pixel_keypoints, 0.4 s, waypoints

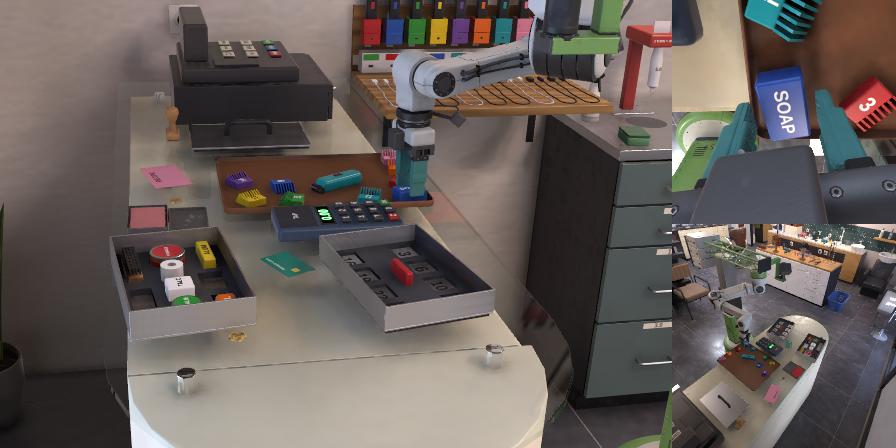R 145 -78 1816, -3 92 38, -36 -37 86, 52. Base. Camera 1660, 3 -92 -38

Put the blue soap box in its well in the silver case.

R577357501578451506567437497 B500500500
